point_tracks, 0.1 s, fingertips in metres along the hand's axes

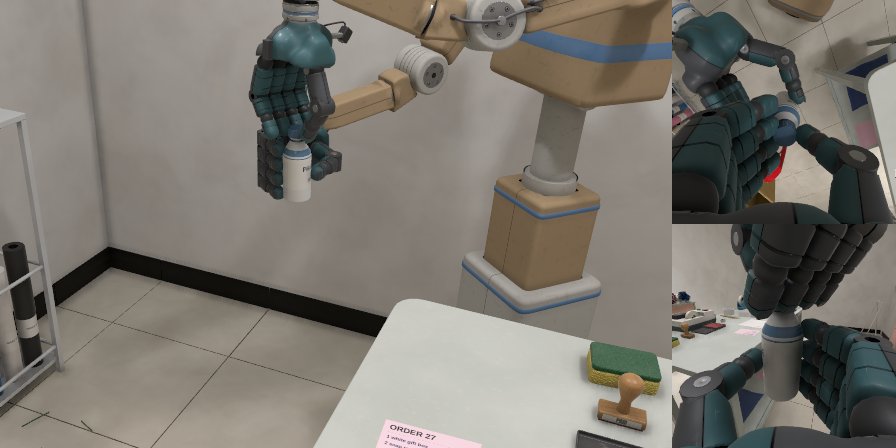R -73 -99 1254, -1 45 -89, -100 -4 -1, 42, tips 0 -38 180, 43 30 183, 14 30 183, -14 30 183, -43 30 183. L -68 -176 1202, -5 89 45, 69 36 -63, 19, tips 0 28 180, 43 -17 184, 14 -17 184, -14 -17 184, -43 -17 184. Camera 638, 5 -89 -45
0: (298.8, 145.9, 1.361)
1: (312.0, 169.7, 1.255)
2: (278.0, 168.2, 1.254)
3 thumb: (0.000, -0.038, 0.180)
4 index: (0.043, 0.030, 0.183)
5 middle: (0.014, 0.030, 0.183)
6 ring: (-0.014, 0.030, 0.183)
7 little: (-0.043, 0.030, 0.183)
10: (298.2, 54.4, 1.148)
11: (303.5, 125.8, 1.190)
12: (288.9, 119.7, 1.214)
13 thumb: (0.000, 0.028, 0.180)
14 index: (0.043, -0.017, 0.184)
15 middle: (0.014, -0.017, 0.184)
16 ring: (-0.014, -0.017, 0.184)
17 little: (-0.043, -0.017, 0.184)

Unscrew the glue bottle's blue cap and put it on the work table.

0: (298.7, 145.7, 1.362)
1: (307.6, 169.3, 1.255)
2: (282.0, 168.2, 1.255)
3 thumb: (0.000, -0.014, 0.173)
4 index: (0.043, 0.018, 0.180)
5 middle: (0.014, 0.019, 0.180)
6 ring: (-0.014, 0.019, 0.180)
7 little: (-0.043, 0.019, 0.180)
10: (298.5, 53.9, 1.147)
11: (302.9, 123.4, 1.198)
12: (290.1, 121.2, 1.205)
13 thumb: (0.000, 0.004, 0.170)
14 index: (0.043, -0.006, 0.179)
15 middle: (0.014, -0.005, 0.179)
16 ring: (-0.014, -0.005, 0.179)
17 little: (-0.043, -0.006, 0.179)
